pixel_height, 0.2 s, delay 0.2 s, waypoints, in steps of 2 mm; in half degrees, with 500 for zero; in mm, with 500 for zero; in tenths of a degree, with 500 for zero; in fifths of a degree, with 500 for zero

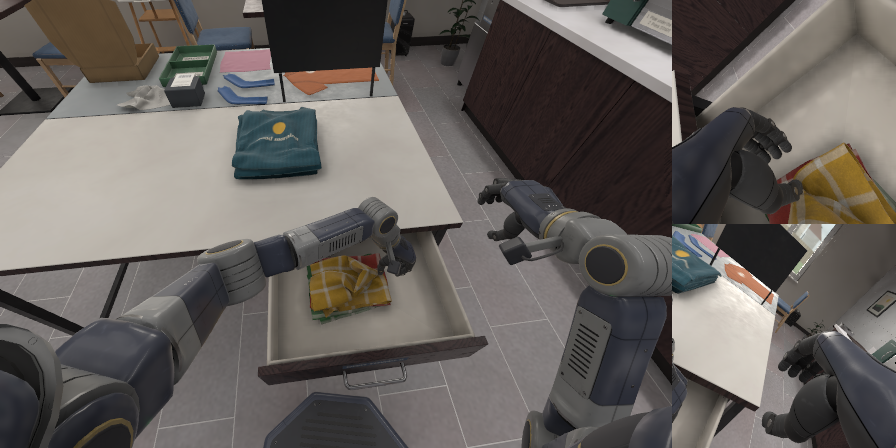R 290 409 336, -3 91 40, -7 -40 91, 52, tips 15 13 124, 21 80 126, 4 80 125, -13 81 122, -27 83 109. L 147 686 370, -24 97 -3, -96 -24 -14, 34, tips 15 -23 124, 21 -71 125, 4 -72 125, -12 -72 122, -27 -74 109. Base. Head 5 52. Camera 1430, 0 79 61, 100 0 0

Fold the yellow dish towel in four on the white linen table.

R489215510500500500499t500500500i500501499m500500500r500501500l500501500 L394265387501499494505t500503500i500498500m500498500r500497500l500498500 B500500500
